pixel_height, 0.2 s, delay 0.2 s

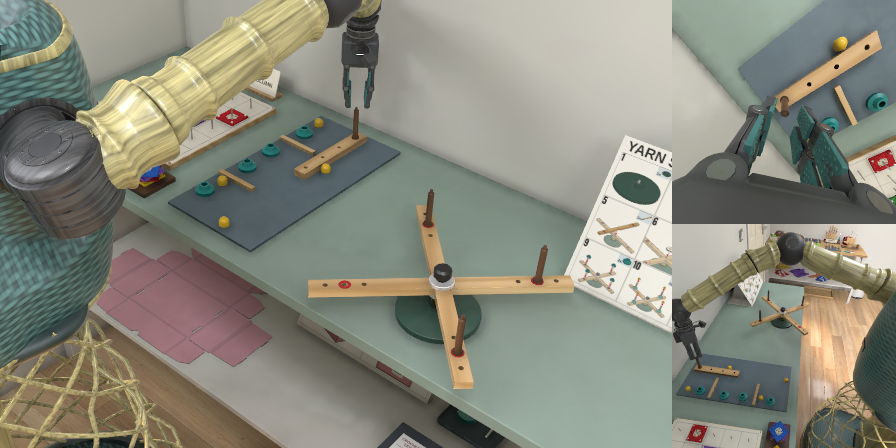R 72 974 1787, -1 100 -1, -100 -1 1, 30. Base. Camera 1109, 1 60 80, 100 -2 0

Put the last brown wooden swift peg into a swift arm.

R356110096501500499497
